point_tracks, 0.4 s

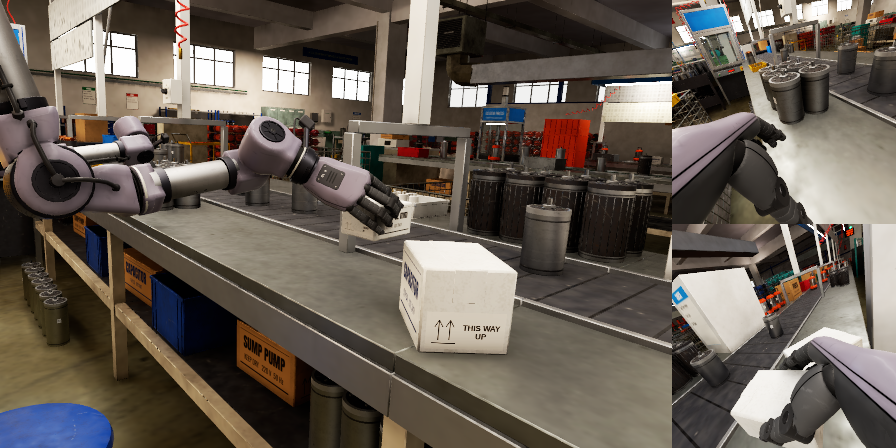R 68 -36 860, 51 46 72, 75 16 -64, 73, tips 16 5 125, 25 93 128, 5 93 125, -15 92 122, -38 94 107. L -547 -103 1441, 26 86 43, 59 21 -78, 96, tips 15 12 123, 26 -105 124, 5 -106 125, -16 -106 122, -40 -102 103. Base. Camera 302, 5 -98 -19
0: (339.1, 166.8, 0.773)
1: (352.6, 199.8, 0.889)
2: (393.9, 206.8, 0.830)
3: (0.016, 0.005, 0.125)
4: (0.025, 0.093, 0.128)
5: (0.005, 0.093, 0.125)
6: (-0.015, 0.092, 0.122)
7: (-0.038, 0.094, 0.107)
10: (137.2, 152.3, 1.389)
11: (160.4, 192.1, 1.396)
12: (149.0, 186.0, 1.486)
13: (0.015, 0.012, 0.123)
14: (0.026, -0.105, 0.124)
15: (0.005, -0.106, 0.125)
16: (-0.016, -0.106, 0.122)
17: (-0.040, -0.102, 0.103)
base: (0.000, 0.000, 0.000)

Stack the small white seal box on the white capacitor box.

0: (374.1, 149.1, 0.715)
1: (369.4, 186.2, 0.832)
2: (413.0, 190.3, 0.802)
3: (0.017, 0.043, 0.119)
4: (0.024, 0.081, 0.129)
5: (0.005, 0.079, 0.124)
6: (-0.015, 0.086, 0.122)
7: (-0.038, 0.090, 0.108)
10: (137.3, 152.2, 1.389)
11: (160.6, 192.1, 1.396)
12: (149.2, 186.0, 1.486)
